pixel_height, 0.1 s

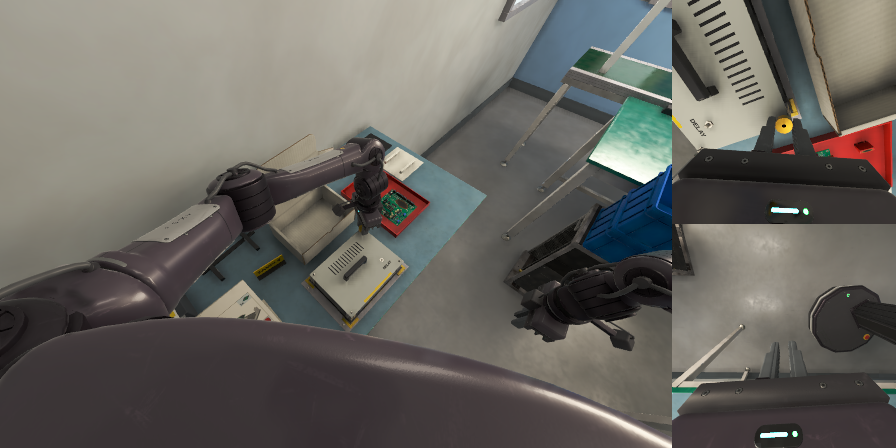R 436 610 111, -1 100 0, -63 -1 -77, 12. L 83 659 397, 0 100 0, -33 0 94, 23. Base. Head 10 58. Camera 742, 0 85 53, 100 0 0

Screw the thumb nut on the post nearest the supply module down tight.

R519319132500500500500 L362226083500554500496 B500500500 E500500
